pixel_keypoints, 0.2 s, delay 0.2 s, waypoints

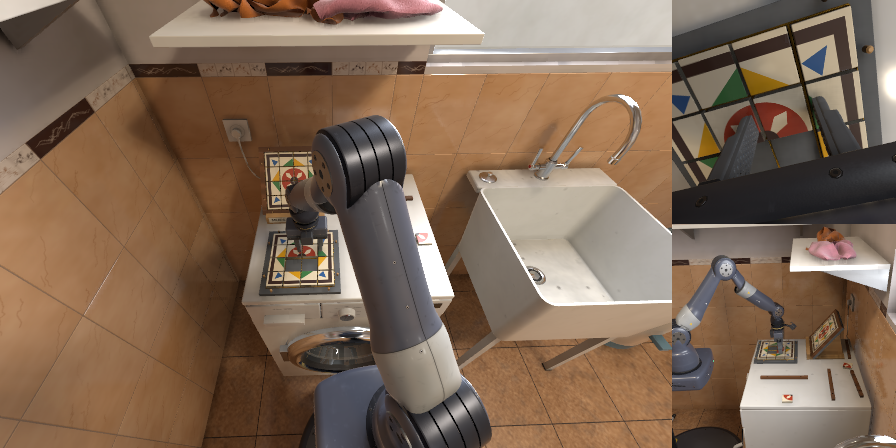R -80 70 833, 0 61 79, 100 -4 3, 53. Base. Camera 711, 0 -66 -75

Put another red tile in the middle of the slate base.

R493487494480524495507523495 B500500500
